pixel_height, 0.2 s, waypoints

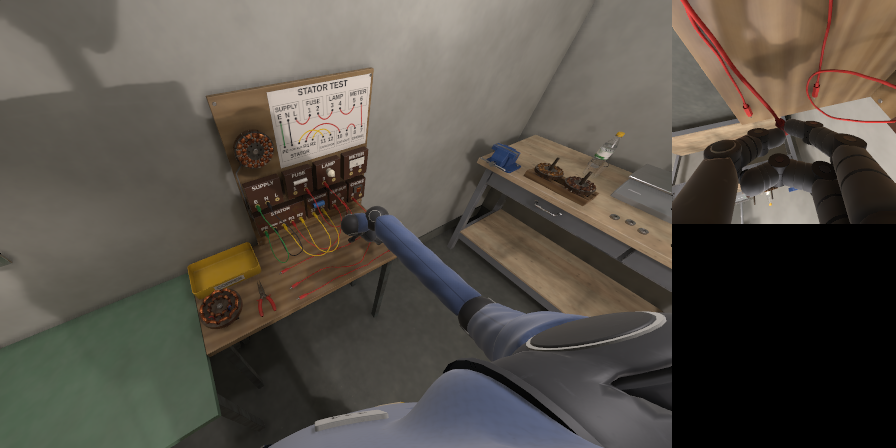R 185 825 750, 50 71 50, -44 -29 85, 0, tips 0 -10 174, 15 9 174, -15 -25 120. Base. Head -20 45. Camera 931, 0 72 70, 100 0 0

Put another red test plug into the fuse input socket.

R366231168499476499501t500518488i500480489m500500500 B500500500 E503500
